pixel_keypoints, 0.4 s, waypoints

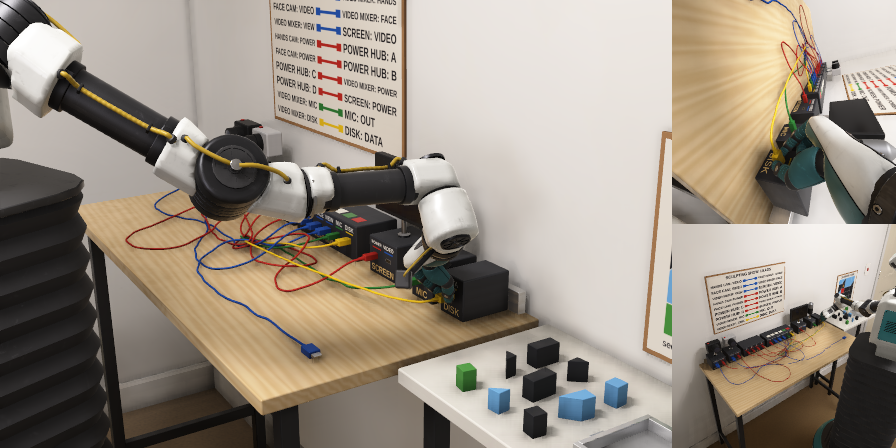R 175 112 1432, 46 67 58, -61 -23 76, 2, tips 19 36 123, 15 61 125, 7 45 63, -10 43 56, -22 41 51. Base. Camera 600, -3 -95 -31

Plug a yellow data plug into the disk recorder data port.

R576528500611602501603597499t500514495i503484494m500500500r500500500l500500500 B500500500
